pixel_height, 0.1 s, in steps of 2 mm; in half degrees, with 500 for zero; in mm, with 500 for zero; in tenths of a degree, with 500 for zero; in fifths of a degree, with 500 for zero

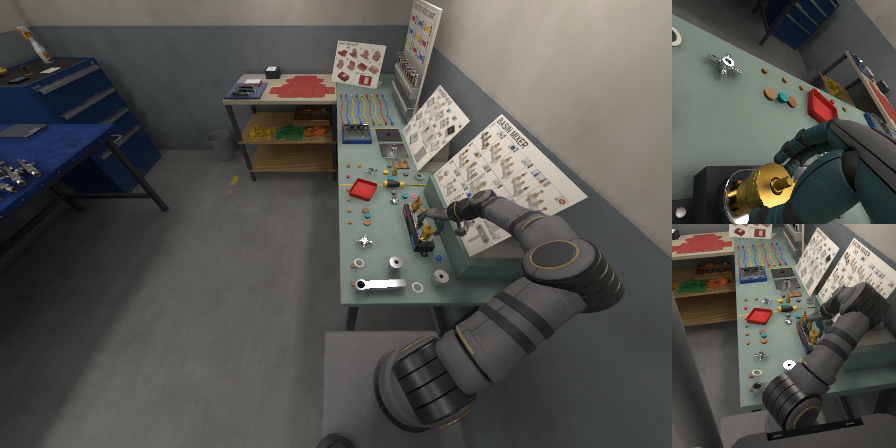R 328 622 500, 1 100 0, -71 1 70, 44, tips 13 11 105, 20 67 105, 5 67 105. Base. Head 0 50. Camera 1516, 0 77 64, 100 0 0

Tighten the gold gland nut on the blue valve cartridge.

R427228446499449501499t500500500i500501500m500500500 B500500500
